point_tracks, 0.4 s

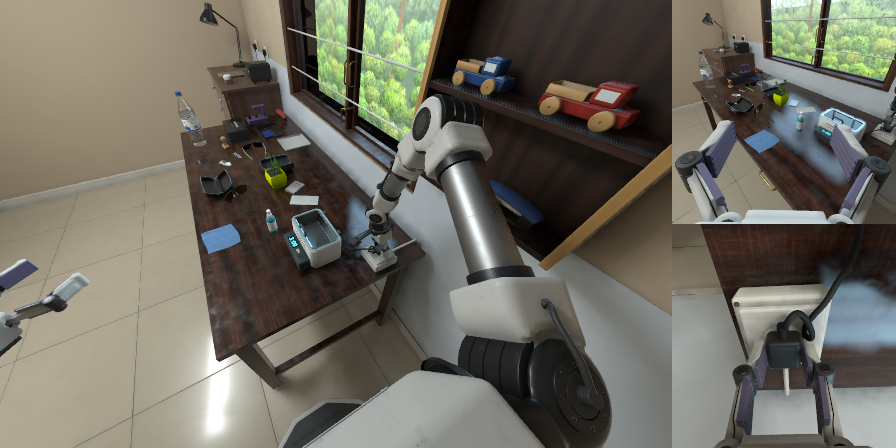R 165 90 858, 17 61 77, -47 -63 61, 35. L -471 78 390, 22 -65 73, 98 18 -13, 96. Camera 742, 0 -70 -72
0: (378.6, 227.8, 0.765)
1: (383.9, 252.4, 0.841)
2: (375.2, 242.1, 0.874)
10: (-44.2, 341.9, 0.302)
11: (84.7, 276.1, 0.382)
12: (28.8, 262.2, 0.397)

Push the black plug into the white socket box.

0: (378.4, 227.8, 0.767)
1: (380.9, 248.9, 0.853)
2: (377.7, 245.1, 0.865)
10: (-40.8, 339.5, 0.305)
11: (86.6, 274.7, 0.385)
12: (31.0, 260.9, 0.400)
